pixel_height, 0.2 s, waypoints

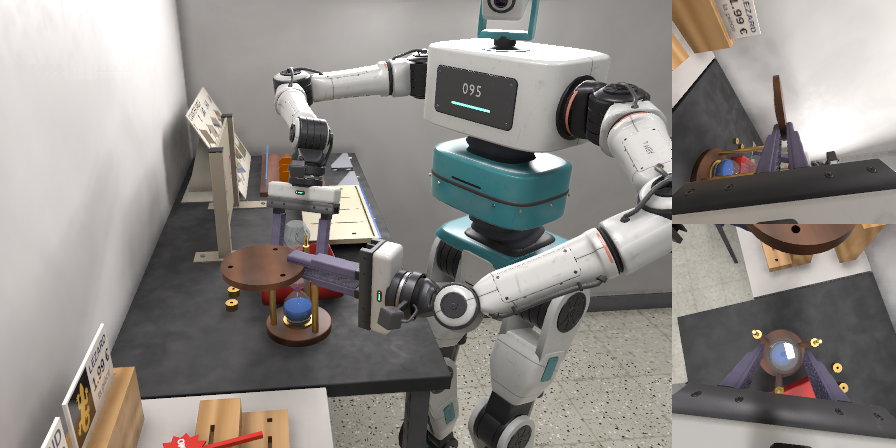R -72 523 917, -10 94 -33, -96 0 30, 72. L -59 420 764, -87 0 49, 0 -100 0, 10. Base. Camera 645, 0 42 91, 100 0 0

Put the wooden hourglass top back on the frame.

R296269128 L297262226500500500491 B500500500
